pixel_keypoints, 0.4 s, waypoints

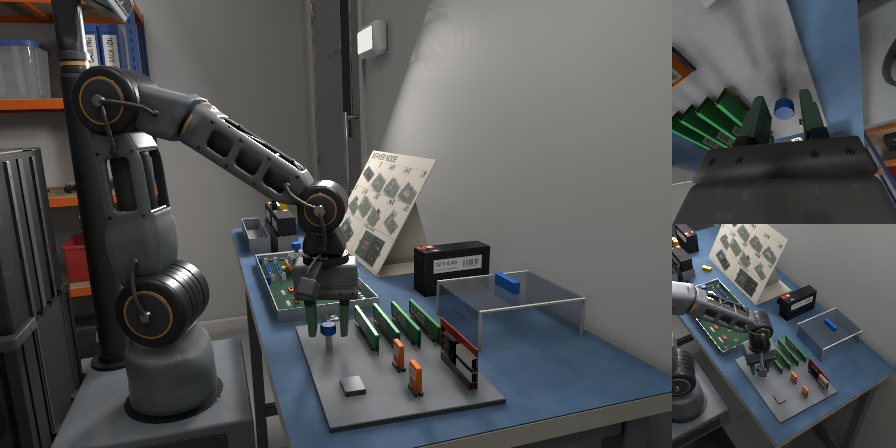R -12 157 756, 4 98 20, -100 3 5, 38. Base. Camera 362, -3 -98 -21

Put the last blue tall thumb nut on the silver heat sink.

R489539499498649501485649499 B500500501
